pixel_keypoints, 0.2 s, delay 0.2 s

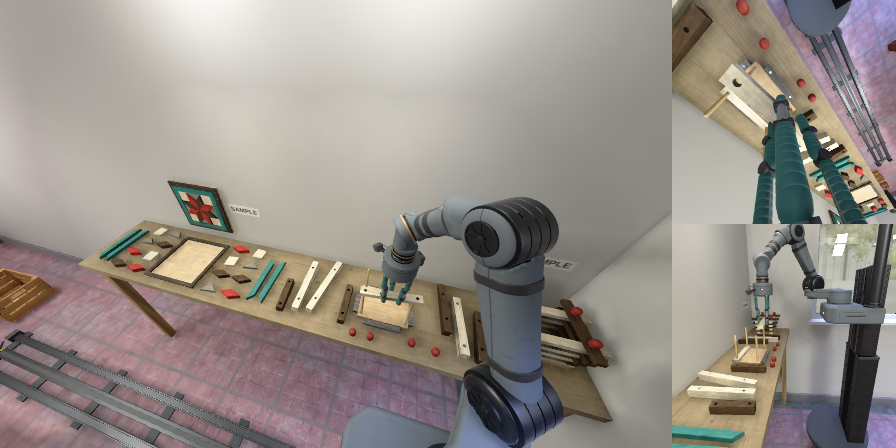R 183 239 740, 0 77 64, -19 62 -76, 40. Base. Camera 868, 0 -77 -64

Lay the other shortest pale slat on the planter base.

R556579509551603503549622514
